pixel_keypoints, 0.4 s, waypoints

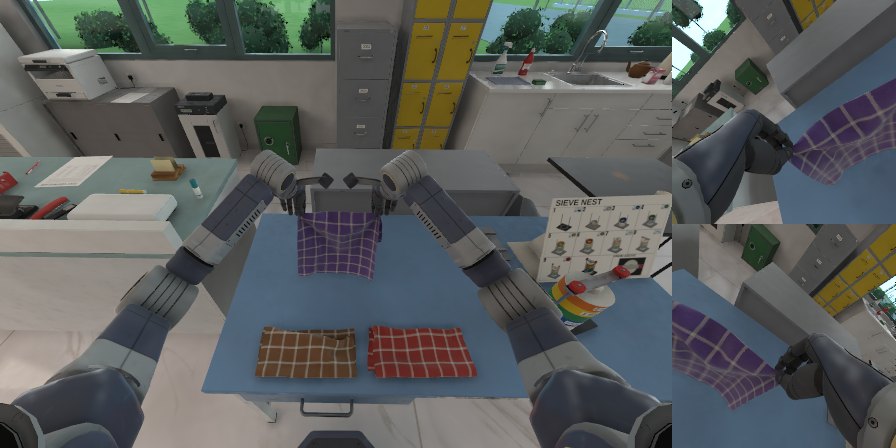R 119 -30 704, 0 72 70, 2 -70 72, 0, tips 18 47 121, 23 59 125, 5 54 124, -12 52 121, -27 54 110. L -104 -33 709, 1 72 70, -2 70 -71, 0, tips 18 -47 122, 22 -59 127, 5 -50 123, -13 -47 122, -28 -50 109. Base. Head 0 44. Camera 1562, 0 -72 -70

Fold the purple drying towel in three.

R543429503538485504537478504t503527483i497479491m500494497r500500500l500500500 L455429500460485500461478500t502472483i497528488m500506497r500500500l500500500 B498503490
